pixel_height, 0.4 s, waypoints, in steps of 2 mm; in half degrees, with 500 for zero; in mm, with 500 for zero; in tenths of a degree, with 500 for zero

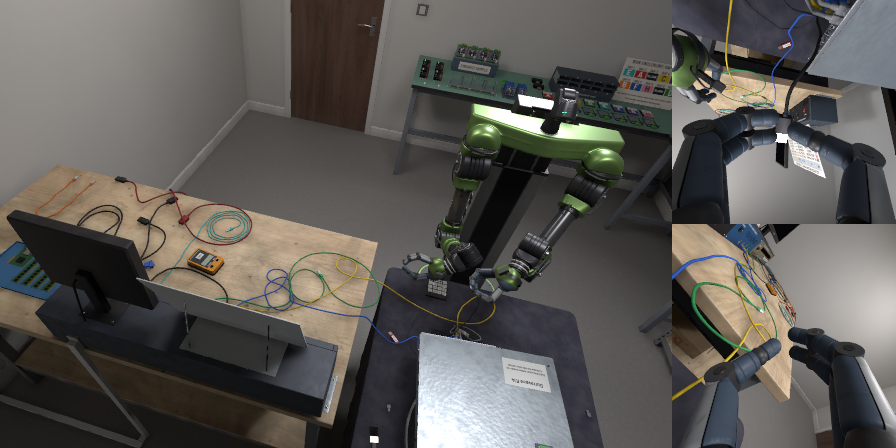R 362 1127 930, -99 5 13, 2 -89 46, 7, tips 0 -12 143, 12 13 145, -12 12 145. L 532 1011 742, -75 66 -3, 0 -4 -100, 8, tips 0 12 127, 12 -13 130, -12 -14 131. Base. Camera 2107, 6 70 71, 100 -8 0

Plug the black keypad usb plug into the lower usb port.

R433267519555499559507t500496502i500502501m500502501 L482283568504497520492t500490495i500509496m500509495 B500500500
